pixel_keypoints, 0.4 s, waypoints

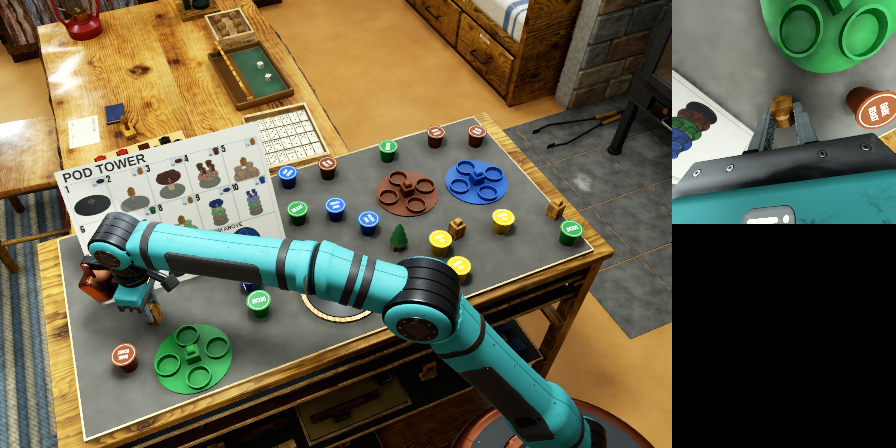R -385 178 1256, 3 66 75, -13 74 -66, 27. Camera 1097, -2 -66 -75

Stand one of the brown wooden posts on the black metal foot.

R308549473326592472321615477
